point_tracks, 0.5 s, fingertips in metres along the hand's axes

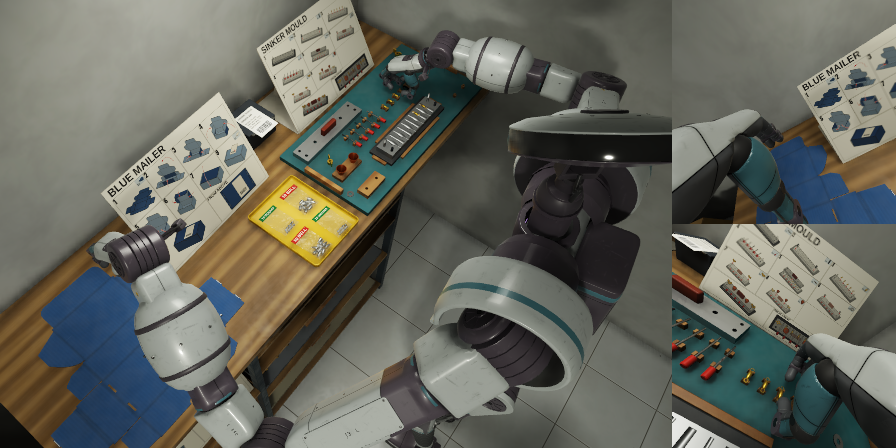R 204 -439 1822, -3 54 84, -79 -52 31, 16, tips 24 32 134, 25 84 136, 9 54 92. L -444 105 1196, -3 54 84, 86 45 -26, 119, tips 21 13 152, 30 -130 154, 6 -130 154. Base. Camera 1342, 3 -54 -84
0: (401.4, 62.5, 1.721)
1: (401.1, 93.4, 1.817)
2: (392.0, 88.5, 1.828)
3 thumb: (0.024, 0.032, 0.134)
4 index: (0.025, 0.084, 0.136)
5 middle: (0.009, 0.054, 0.092)
10: (114.7, 243.0, 1.095)
11: (156.3, 286.2, 1.178)
12: (107.8, 256.1, 1.214)
13 thumb: (0.021, 0.013, 0.152)
14 index: (0.030, -0.130, 0.154)
15 middle: (0.006, -0.130, 0.154)
base: (0.000, 0.000, 0.000)

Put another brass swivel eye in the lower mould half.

0: (401.0, 63.5, 1.726)
1: (400.4, 94.1, 1.822)
2: (391.4, 89.1, 1.833)
5 middle: (0.009, 0.054, 0.093)
10: (114.9, 243.0, 1.094)
11: (156.5, 286.2, 1.178)
12: (108.0, 256.0, 1.213)
